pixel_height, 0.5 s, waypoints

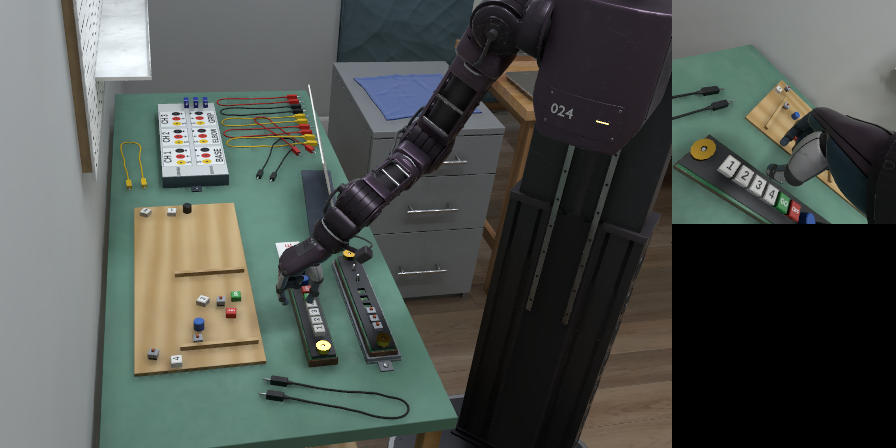R -6 816 1020, 0 100 0, -98 0 -21, 17, tips 13 19 104, 12 60 105, 5 36 62, -8 34 55, -18 33 50. Base. Camera 896, 4 54 84, 100 -7 0

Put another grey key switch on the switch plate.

R198314068500495501499t500500500i500500500m500500500r500500500l500500500 B500500500
